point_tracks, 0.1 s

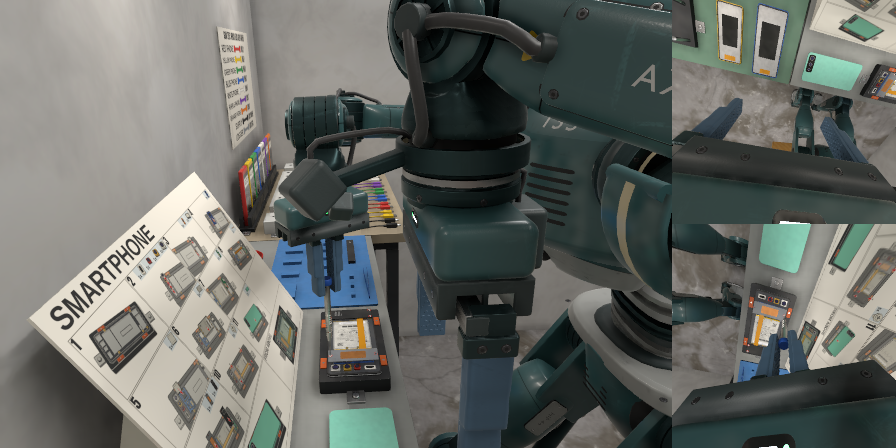R -13 78 607, 5 94 35, -87 21 -45, 13. L 75 95 300, 5 94 35, -1 -35 94, 110. Base. Camera 1248, -5 -94 -35
0: (320.1, 195.3, 0.566)
1: (336.0, 279.0, 0.615)
2: (314.4, 285.7, 0.600)
10: (457.5, 191.9, 0.258)
11: (429.3, 314.9, 0.361)
12: (480.1, 449.3, 0.239)
base: (0.000, 0.000, 0.000)

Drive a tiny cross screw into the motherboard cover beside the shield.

0: (319.0, 196.8, 0.567)
1: (332.4, 282.2, 0.611)
2: (317.5, 284.5, 0.607)
10: (456.9, 192.1, 0.258)
11: (428.8, 315.1, 0.361)
12: (479.5, 449.6, 0.239)
